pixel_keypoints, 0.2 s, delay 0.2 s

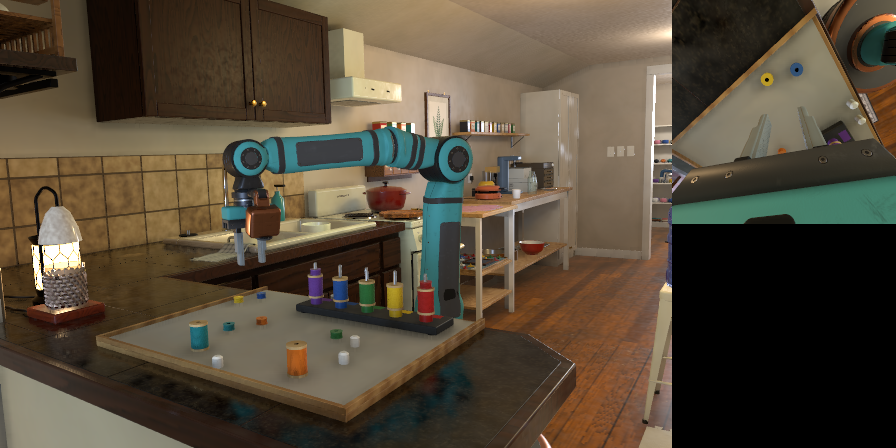R -191 78 1269, 5 99 11, 88 -9 47, 39. Camera 337, -4 -99 -12

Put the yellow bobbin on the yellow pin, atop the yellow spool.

R399509524390588524413582526
